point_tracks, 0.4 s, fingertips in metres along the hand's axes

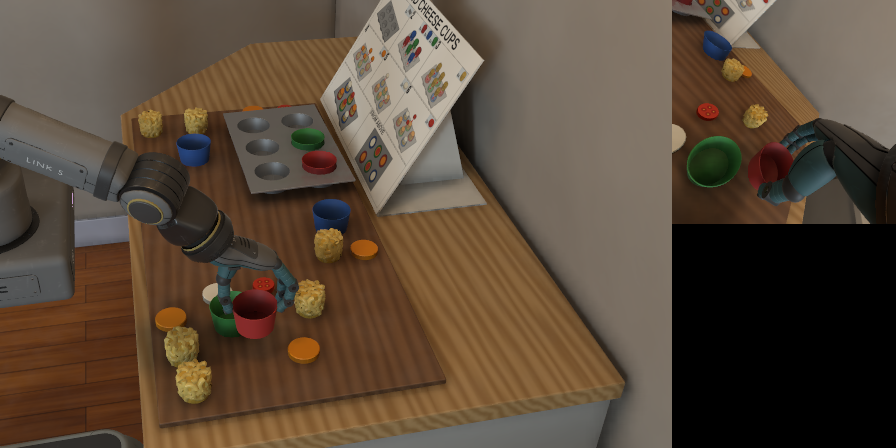R -102 98 1071, -3 82 57, 98 -10 19, 51, tips 13 8 105, 18 72 105, 4 71 105. Base. Camera 788, 3 -82 -57
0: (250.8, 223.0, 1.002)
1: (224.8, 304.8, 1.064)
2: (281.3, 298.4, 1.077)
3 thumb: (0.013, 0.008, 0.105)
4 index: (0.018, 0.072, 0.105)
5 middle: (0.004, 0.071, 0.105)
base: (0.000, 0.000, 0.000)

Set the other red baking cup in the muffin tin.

0: (250.0, 166.0, 1.085)
1: (232.8, 246.9, 1.144)
2: (272.2, 237.7, 1.163)
3 thumb: (0.013, 0.012, 0.105)
4 index: (0.018, 0.069, 0.105)
5 middle: (0.004, 0.069, 0.105)
